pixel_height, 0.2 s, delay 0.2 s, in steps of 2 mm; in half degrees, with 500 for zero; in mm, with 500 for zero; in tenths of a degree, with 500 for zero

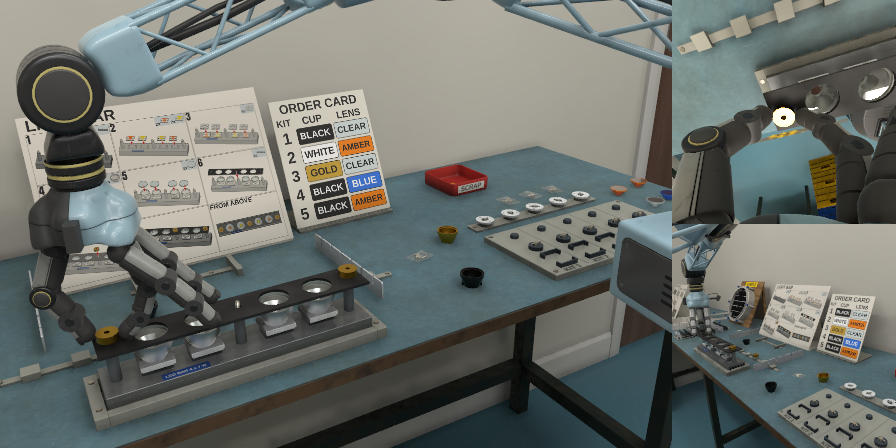R -288 400 669, 0 100 -1, 99 0 13, 25, tips 0 -25 176, 30 122 160, 0 23 178, -30 124 157. Base. Camera 1308, -2 39 92, 100 4 0

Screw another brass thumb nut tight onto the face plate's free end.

R105323454500514500481t500509497i500497502m500485495r500496504 B500500500
